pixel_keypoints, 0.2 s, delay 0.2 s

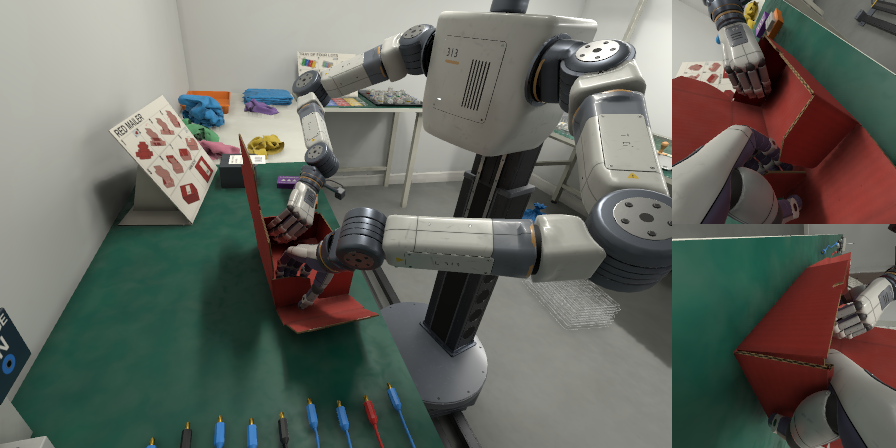R -138 31 842, -74 65 18, 30 55 -78, 5, tips 15 33 124, 21 53 125, 4 53 125, -12 52 122, -27 52 109. L -68 135 652, -42 84 35, 35 51 -79, 26, tips 15 -27 124, 21 -67 125, 4 -67 125, -12 -68 122, -28 -70 109. Base. Camera 496, 6 -85 -52

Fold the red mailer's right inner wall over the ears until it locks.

R479474511442517503444524510t502516494i500494498m500497499r501495498l500501500 L488526508464610516460593500t500494500i500508500m500508500r500508500l500509500 B500500500
